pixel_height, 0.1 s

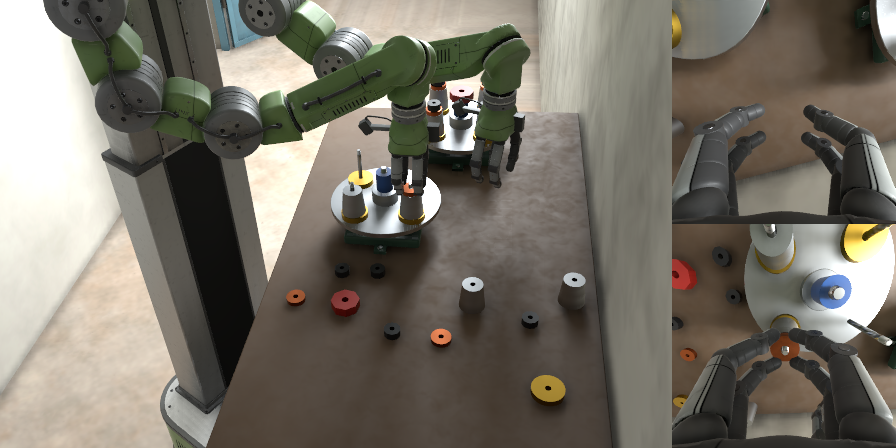R 70 822 1121, 0 100 0, 23 0 97, 9, tips 19 -11 146, 18 13 146, -18 14 146, -18 -11 146. L 238 850 1189, 0 100 0, 55 0 84, 43, tips 18 29 147, 18 -30 147, -18 -30 147, -18 30 147. Base. Camera 960, -5 63 78, 100 8 0

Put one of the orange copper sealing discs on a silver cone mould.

R410185137500499500501t500499500i500501500m500501500r500499500 L494170110500500500505t500503500i500497500m500497500r500503500 B500500500
